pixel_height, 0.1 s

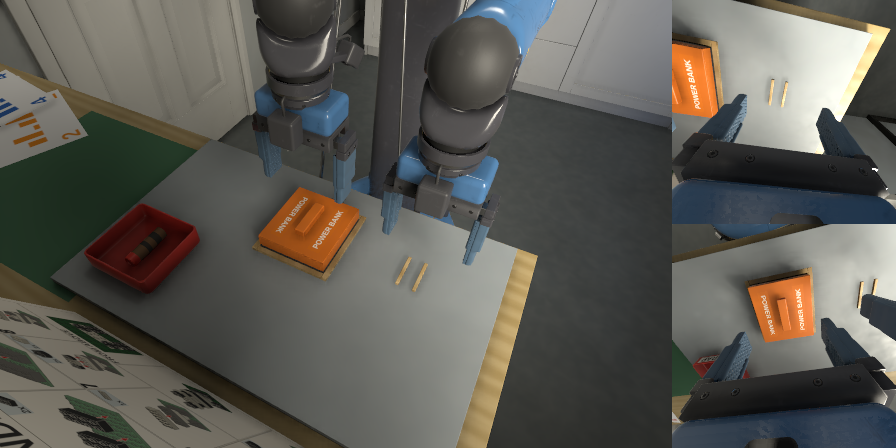R -39 374 414, 0 100 1, 88 1 -47, 94. L 115 407 343, 0 100 -2, 88 0 -47, 94. Base. Camera 501, 0 75 66, 100 0 0

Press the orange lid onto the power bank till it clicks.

done
